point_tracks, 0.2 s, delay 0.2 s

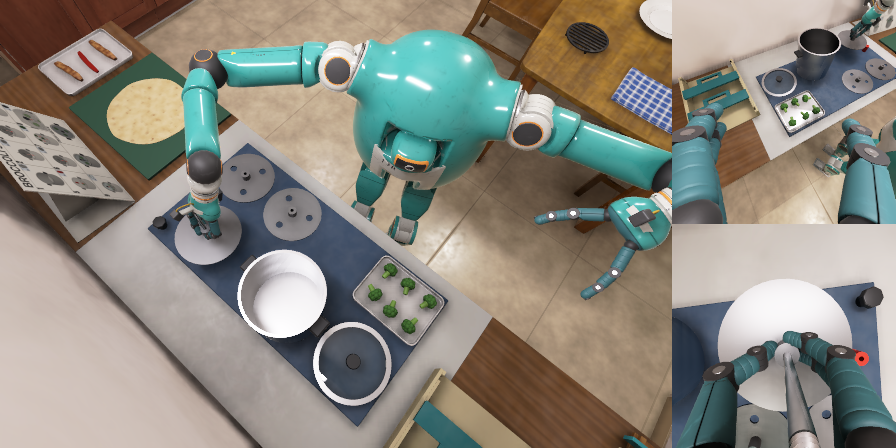R -342 18 953, -27 59 76, -71 -66 25, 11, tips 0 -15 145, 12 7 145, -12 20 147. L 413 54 656, -72 50 49, -33 -86 39, 126, tips 0 75 145, 12 -74 147, -12 -74 147. Base. Camera 1028, 4 -40 -92
0: (203.7, 200.7, 0.862)
1: (207.4, 234.0, 0.949)
2: (200.0, 226.1, 0.957)
3: (0.000, -0.015, 0.145)
4: (0.012, 0.007, 0.145)
5: (-0.012, 0.020, 0.147)
10: (640.5, 219.6, 0.598)
11: (542.8, 218.3, 0.685)
12: (589.7, 291.1, 0.628)
13: (0.000, 0.075, 0.145)
14: (0.012, -0.074, 0.147)
15: (-0.012, -0.074, 0.147)
base: (0.000, 0.000, 0.000)

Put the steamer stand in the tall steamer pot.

0: (207.5, 194.1, 0.769)
1: (209.9, 230.1, 0.858)
2: (204.4, 224.3, 0.863)
3: (0.000, 0.006, 0.134)
4: (0.012, -0.005, 0.139)
5: (-0.012, -0.003, 0.138)
10: (640.5, 219.8, 0.598)
11: (542.8, 218.4, 0.685)
12: (589.6, 291.2, 0.628)
